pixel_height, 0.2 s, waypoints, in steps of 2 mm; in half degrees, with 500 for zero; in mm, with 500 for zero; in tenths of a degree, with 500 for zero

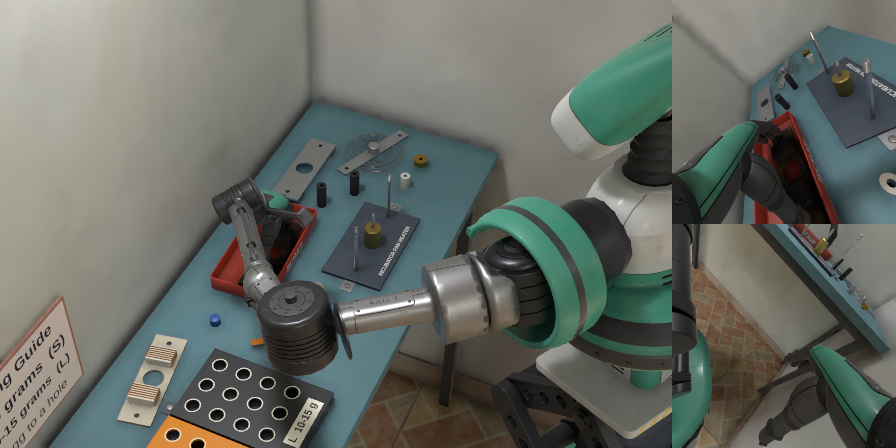R 466 1430 1321, 0 100 1, -99 0 17, 96, tips 15 -12 123, 21 106 124, 4 106 125, -12 107 122, -28 104 102. L -105 1289 1271, 1 100 2, -28 2 -96, 96, tips 15 18 120, 21 -111 121, 4 -112 122, -13 -112 119, -28 -109 99. Base. Camera 2123, 0 70 71, 100 0 0

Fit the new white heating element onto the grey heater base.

R585276347t500500500m500500500r500500500l500500500 L272234429t500500500i500499500m500500500r500500500l500500500 B500500500
